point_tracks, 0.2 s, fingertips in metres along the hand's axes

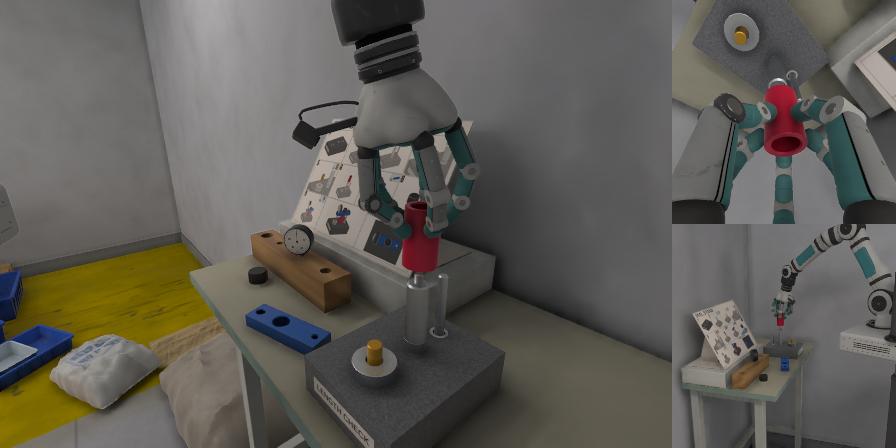R 94 -8 376, 28 89 36, 85 -41 34, 36, tips 0 -25 146, 24 -8 146, 16 21 146, -16 21 146, -24 -7 147. Camera 342, -2 -95 -32
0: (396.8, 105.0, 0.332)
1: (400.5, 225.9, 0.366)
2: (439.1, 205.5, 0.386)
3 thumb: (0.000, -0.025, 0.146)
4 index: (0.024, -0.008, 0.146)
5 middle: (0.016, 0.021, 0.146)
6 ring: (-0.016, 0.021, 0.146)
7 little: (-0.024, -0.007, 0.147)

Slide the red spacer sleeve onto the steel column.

0: (395.8, 109.1, 0.333)
1: (404.9, 226.5, 0.370)
2: (433.2, 211.5, 0.384)
3 thumb: (0.000, -0.010, 0.139)
4 index: (0.002, -0.001, 0.135)
5 middle: (0.002, 0.005, 0.136)
6 ring: (-0.002, 0.004, 0.135)
7 little: (-0.001, -0.001, 0.134)
